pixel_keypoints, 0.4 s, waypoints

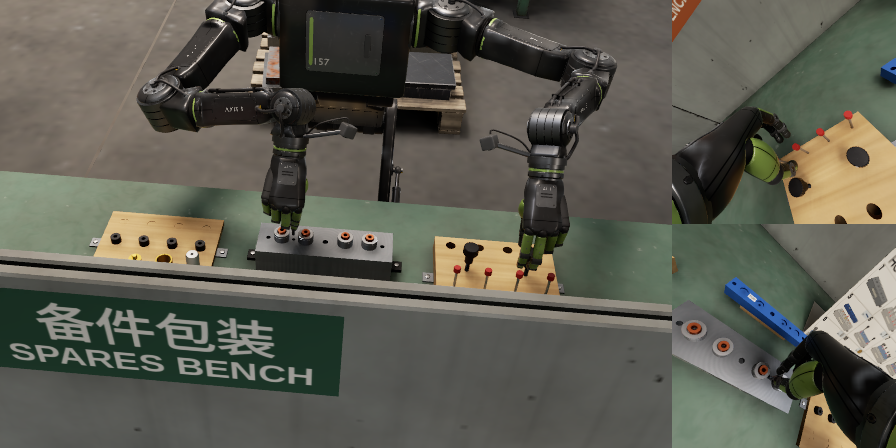R -79 -2 1419, -5 63 78, -8 77 -63, 0, tips 14 35 125, 17 51 125, 6 43 69, -10 40 62, -20 38 57. L 334 49 1337, -4 73 68, 7 -68 73, 37, tips 15 -21 124, 24 -73 125, 6 -72 125, -10 -40 66, -21 -39 59. Base. Camera 1869, 4 -73 -68

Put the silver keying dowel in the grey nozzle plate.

R457428509458494503456505502t501508498i501496498m500500500r500500500l501500500 L701464500684526499688555501t500500500i500500500m500500500r500500500l500500500 B500500500
